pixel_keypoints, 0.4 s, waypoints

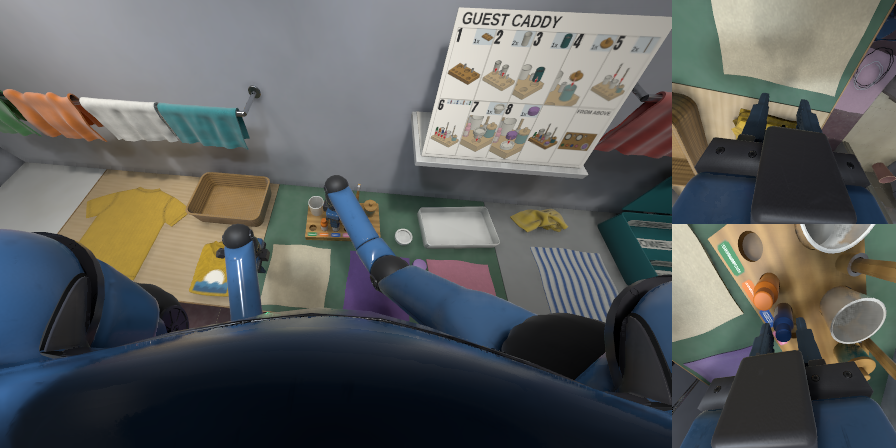R 0 -13 909, 0 47 88, 29 -85 45, 34. L -263 143 802, 0 47 88, -7 88 -47, 41. Base. Camera 900, 0 -47 -88

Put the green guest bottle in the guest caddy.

R499469495497501495501484496 L415540500 B500500500
